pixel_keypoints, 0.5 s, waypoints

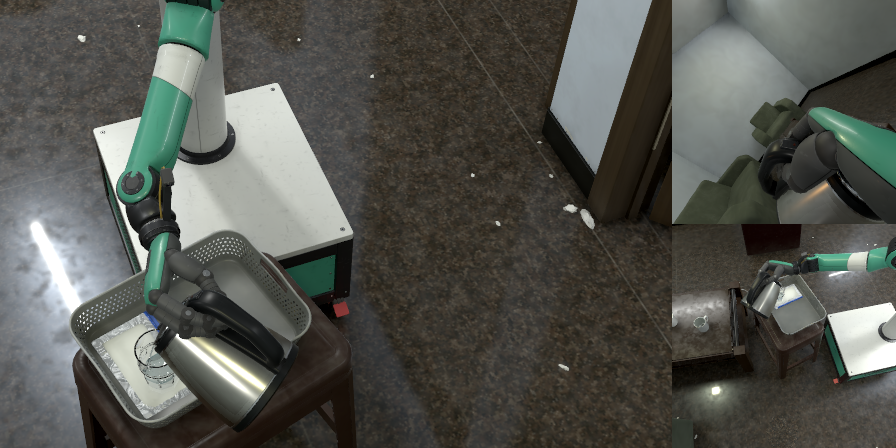R -175 140 1693, 84 51 -16, -51 68 -52, 0, tips 23 52 150, 30 68 152, 7 61 151. Camera 2230, 3 -62 -78

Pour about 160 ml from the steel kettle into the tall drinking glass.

R320574499388628499380642499t506519493i499482493m500496498
